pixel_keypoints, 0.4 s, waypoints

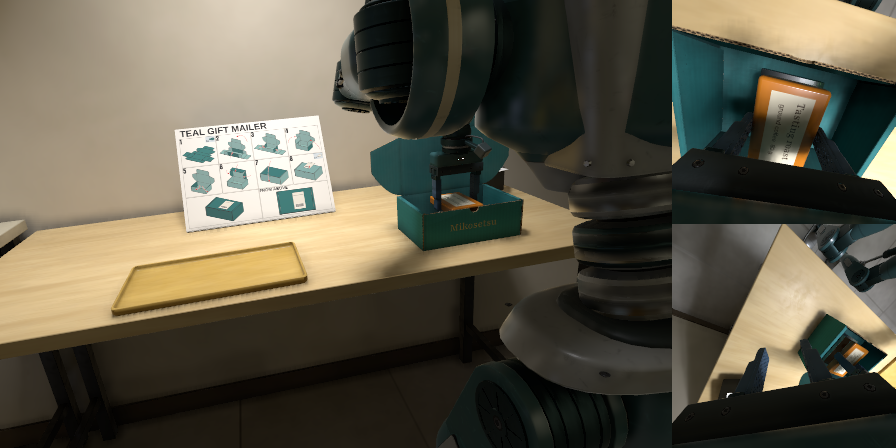R 544 -185 1016, -19 94 27, -53 13 -84, 45. L 282 -51 1007, 8 94 33, -97 14 -17, 79. Base. Camera 380, -8 -94 -33

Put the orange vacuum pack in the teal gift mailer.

R744305500 L618404507595484506639474508
